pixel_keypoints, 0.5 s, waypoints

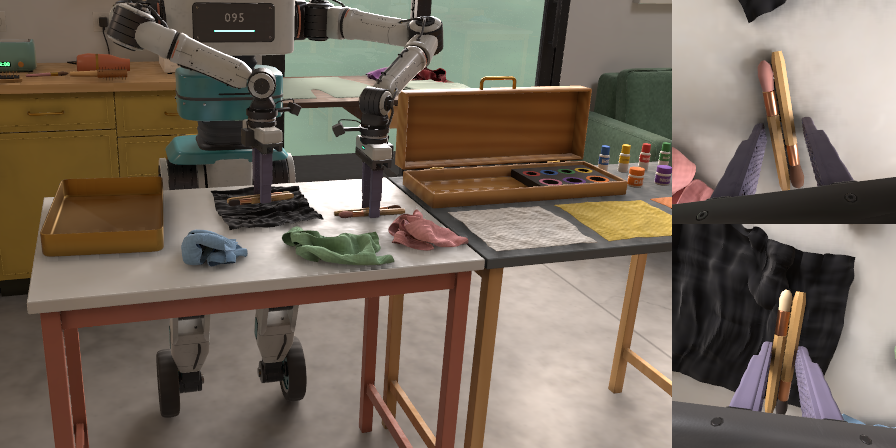R -170 -67 1789, -3 94 35, 45 33 -83, 29. L 83 -36 1845, -3 94 35, -28 -35 90, 44. Base. Camera 618, 3 -94 -35

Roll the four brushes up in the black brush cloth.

R436393504434464503438472505 L536404500 B500500500
